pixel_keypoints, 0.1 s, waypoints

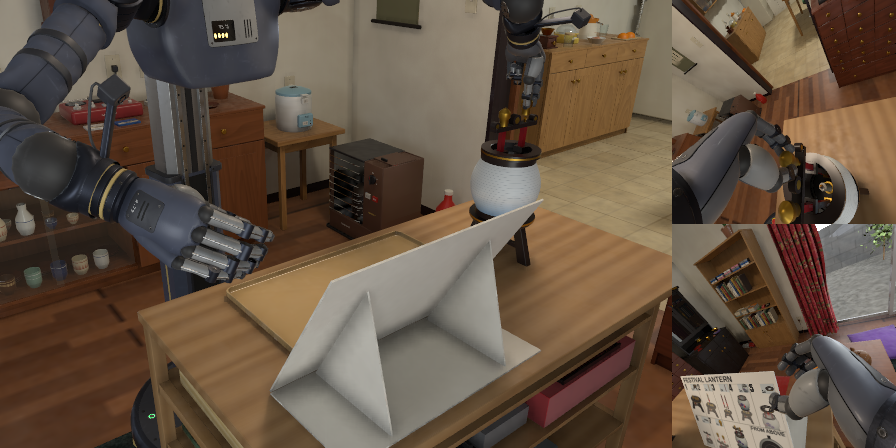R -97 9 685, 73 25 64, 56 34 -76, 34, tips 15 23 125, 21 71 125, 4 71 125, -12 72 122, -28 74 109. L 395 -254 1241, 1 92 39, -44 36 -82, 16, tips 15 -29 124, 24 -58 126, 6 -61 125, -10 -43 56, -22 -42 51. Base. Camera 618, 1 -91 -41

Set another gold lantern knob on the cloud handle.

R317467500403497502426524497t500500500i500500500m500499500r500500500l500500500 L697228500688320505691316496t502485496i499508497m501506497r500500500l501500500 B500500500
